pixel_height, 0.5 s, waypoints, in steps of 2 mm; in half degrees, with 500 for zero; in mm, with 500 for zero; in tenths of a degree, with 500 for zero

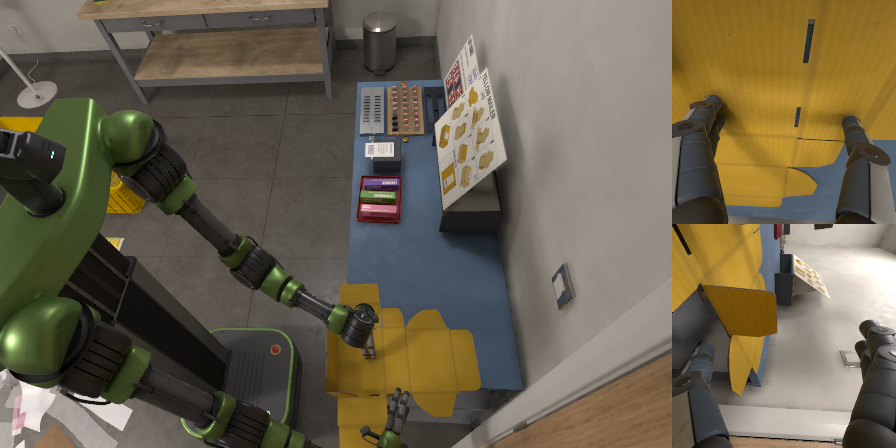R 79 1277 233, 41 3 91, -11 -99 8, 126, tips 0 -85 139, 12 85 140, -12 85 140. L -9 1338 454, 13 99 -2, 5 1 100, 126, tips 0 76 145, 12 -74 146, -12 -75 146. Base. Camera 2155, -7 83 55, 100 9 0

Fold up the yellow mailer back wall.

R404400437498500501500t500500500i500502499m500502499 L368331404503500500492t500498501i500518505m500501500 B500500500
